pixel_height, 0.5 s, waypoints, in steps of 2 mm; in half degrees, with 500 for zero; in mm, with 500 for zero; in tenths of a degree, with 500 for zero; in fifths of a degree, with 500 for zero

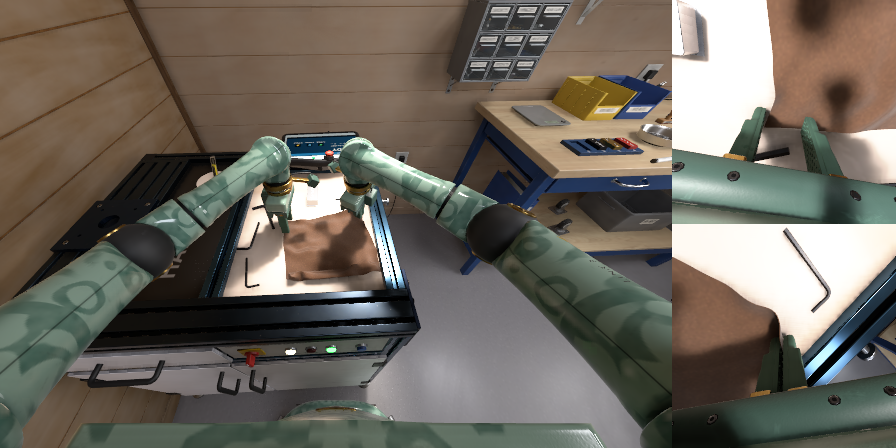R 68 469 455, 10 98 18, 52 -21 83, 2. L -139 475 422, 0 100 -3, -3 -3 -100, 40. Base. Head 0 49. Camera 1388, 0 75 66, 100 0 0

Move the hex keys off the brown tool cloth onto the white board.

R358212460500500500503 L286223456500500500487 B500500500 E500500
